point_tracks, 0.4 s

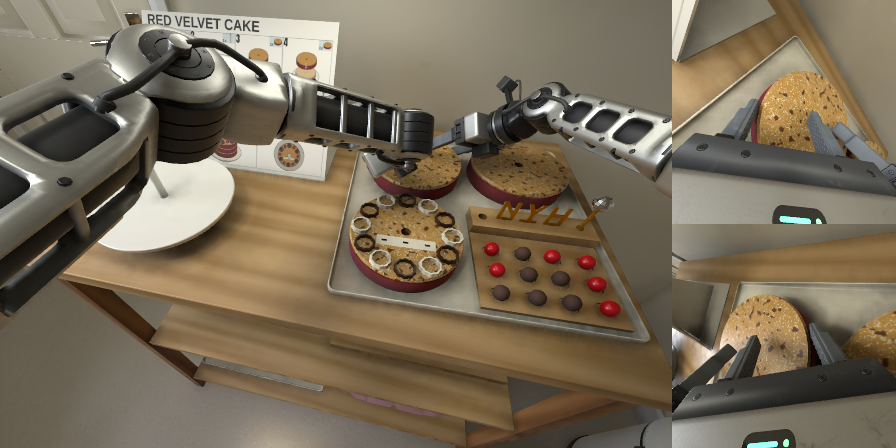R 236 -165 647, -48 7 88, 88 2 48, 69. L 110 -133 619, 4 -6 100, 88 -48 -6, 69. Base. Camera 426, 0 -67 -74
0: (495.8, 127.9, 0.542)
1: (428.5, 144.3, 0.626)
2: (457.4, 150.0, 0.668)
10: (397.8, 148.1, 0.499)
11: (406.9, 148.5, 0.616)
12: (368.9, 169.6, 0.621)
base: (0.000, 0.000, 0.000)

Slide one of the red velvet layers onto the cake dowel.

0: (491.1, 128.7, 0.540)
1: (424.2, 145.2, 0.623)
2: (452.9, 151.0, 0.666)
10: (402.6, 147.2, 0.501)
11: (411.1, 147.7, 0.618)
12: (373.5, 168.6, 0.624)
